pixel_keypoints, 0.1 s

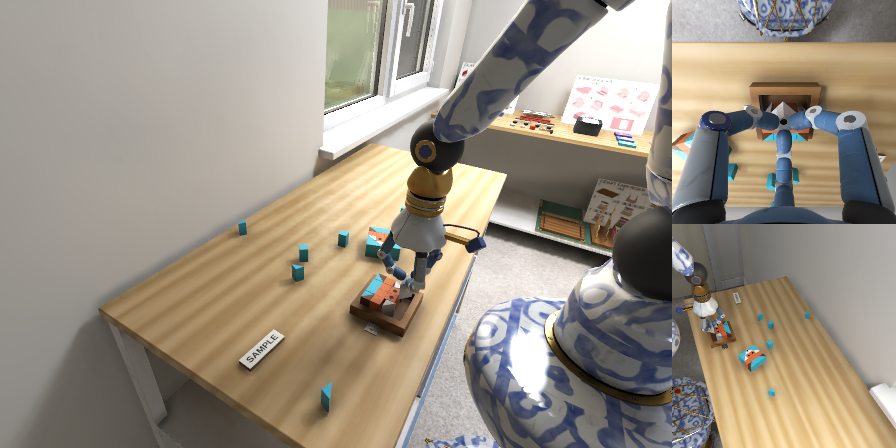R 130 103 627, -6 85 52, -87 22 -45, 12, tips 0 -15 132, 13 7 133, -11 7 133. Base. Camera 489, 5 -85 -52

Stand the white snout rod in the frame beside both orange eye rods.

R585500500575583495567588504t500501500i499499499m502498498
